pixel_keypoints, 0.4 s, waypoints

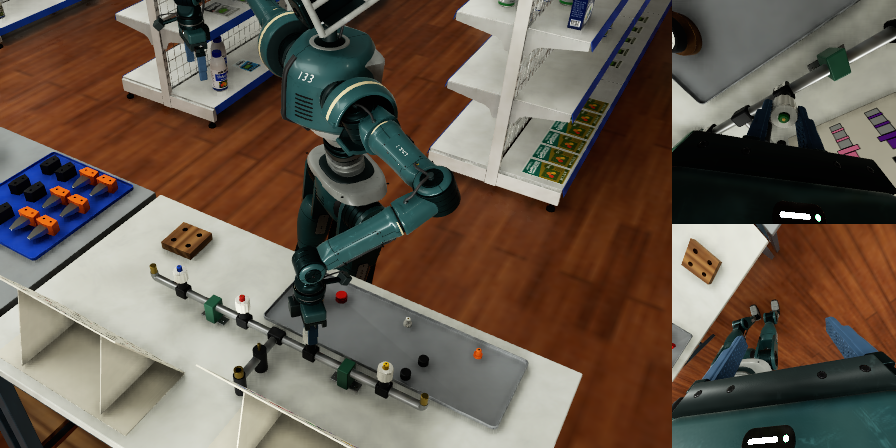R -390 -442 1913, -1 76 65, -44 -59 68, 110. L -57 243 1528, -1 76 65, 26 63 -73, 33. Base. Camera 2127, 1 -76 -65

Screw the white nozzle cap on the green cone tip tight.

R355204500 L473605501468668505479652497 B500500500
